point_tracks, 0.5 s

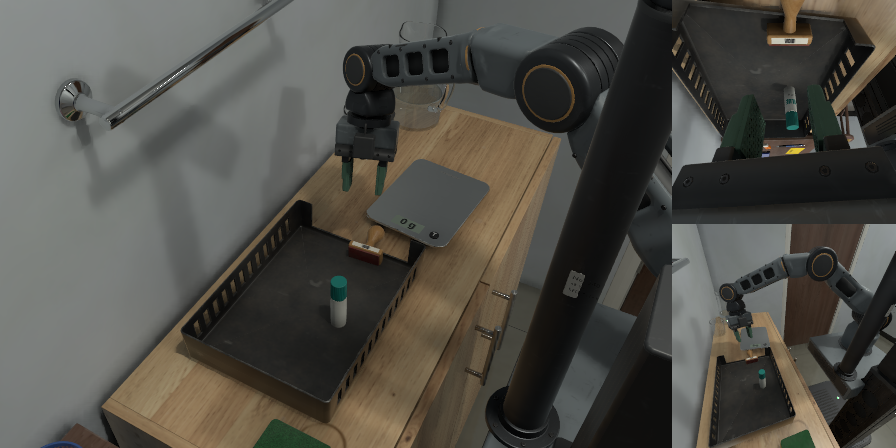R 46 -68 1047, -6 90 42, 98 13 -14, 43. Camera 821, 0 -73 -68
0: (368.5, 110.8, 0.996)
1: (344.0, 179.7, 1.051)
2: (381.4, 184.2, 1.043)

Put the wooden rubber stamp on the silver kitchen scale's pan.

0: (392.3, 107.9, 1.059)
1: (357.0, 173.4, 1.090)
2: (398.8, 182.8, 1.071)
